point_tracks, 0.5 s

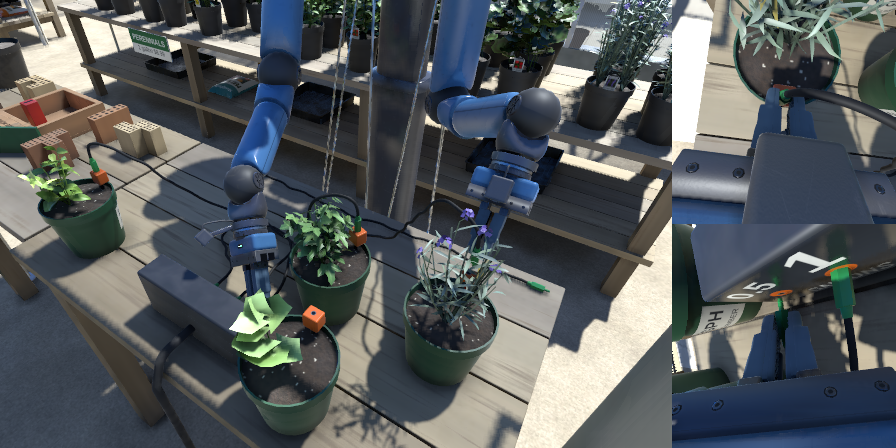R -139 145 758, 16 98 -10, -65 18 74, 11. L 230 39 661, -32 94 14, -82 -35 44, 11. Base. Camera 669, 0 -76 -65
0: (250.4, 237.4, 0.770)
1: (263.9, 301.3, 0.746)
2: (255.4, 301.9, 0.769)
10: (506.8, 176.3, 0.645)
11: (469.0, 243.8, 0.668)
12: (487.7, 251.0, 0.655)
base: (0.000, 0.000, 0.000)

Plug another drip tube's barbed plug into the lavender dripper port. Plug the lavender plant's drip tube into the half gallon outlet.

0: (251.5, 242.1, 0.772)
1: (263.8, 306.0, 0.754)
2: (258.1, 306.3, 0.769)
10: (505.9, 178.4, 0.644)
11: (470.1, 246.6, 0.664)
12: (482.2, 251.5, 0.656)
